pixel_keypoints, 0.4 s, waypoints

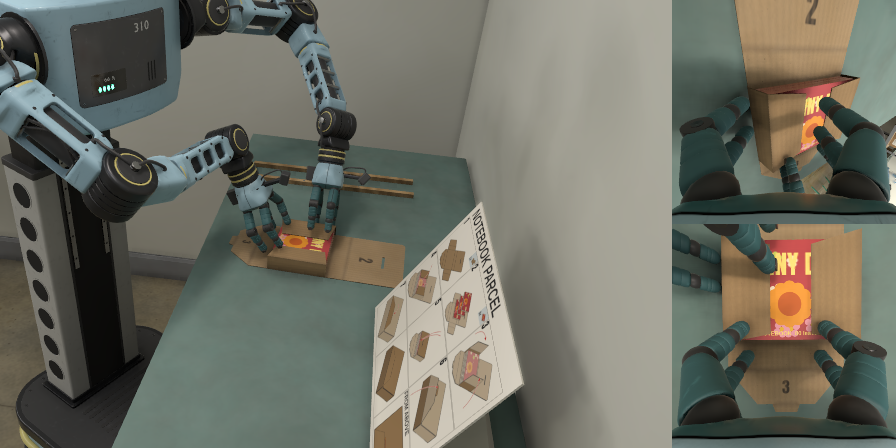R -131 18 1371, 39 81 44, -14 53 -84, 70, tips 19 -43 131, 19 43 132, -19 43 131, -19 -44 131. L -31 1 1409, -15 99 4, -7 3 -100, 72, tips 19 44 131, 19 -44 131, -19 -44 131, -19 43 131. Base. Camera 801, 9 -84 -54

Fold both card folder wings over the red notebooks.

R415442505444494507435530503t500499500i500500499m500500500r500500500 L493420499483502502487500497t500500500i500500500m500499500r500501500 B499499500
